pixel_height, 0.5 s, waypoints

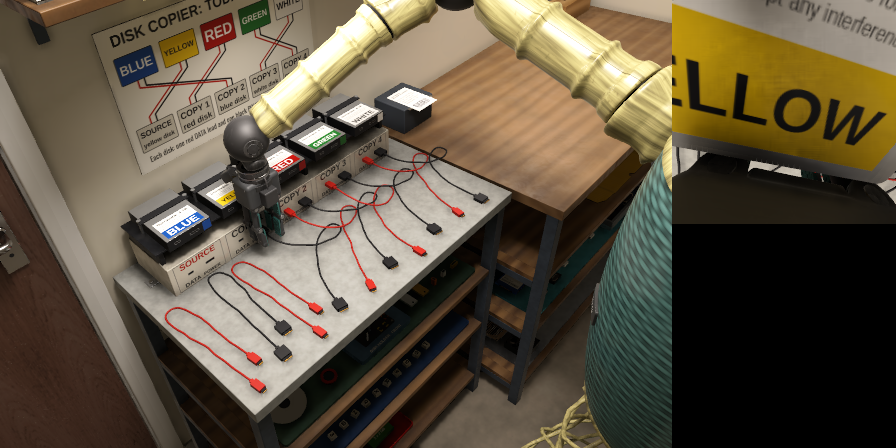R -209 811 934, 1 100 1, 72 -1 69, 33. Camera 861, -5 65 76, 100 7 0

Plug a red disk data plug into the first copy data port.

R268222078500499501497
